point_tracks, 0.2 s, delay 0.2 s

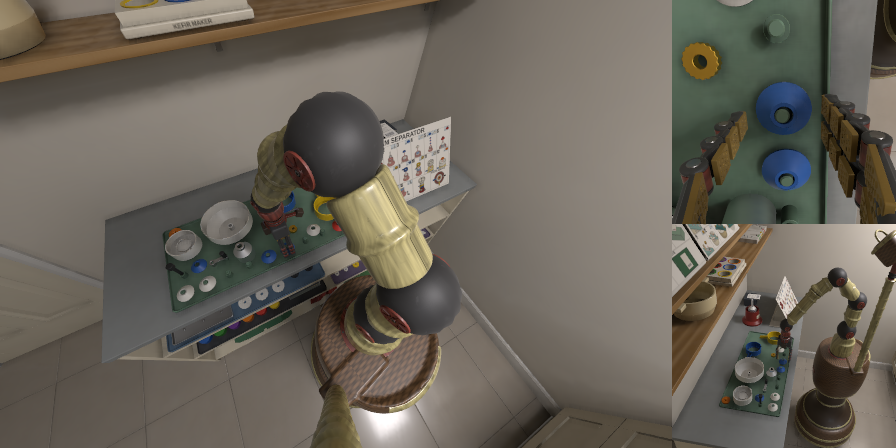R -193 77 853, 0 53 85, 45 76 -47, 69. Base. Camera 820, 0 -53 -85
0: (277.7, 226.8, 0.752)
1: (280.5, 233.9, 0.875)
2: (288.5, 252.7, 0.832)
base: (0.000, 0.000, 0.000)

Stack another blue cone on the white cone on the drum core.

0: (279.5, 230.2, 0.773)
1: (282.0, 236.7, 0.896)
2: (289.9, 255.2, 0.853)
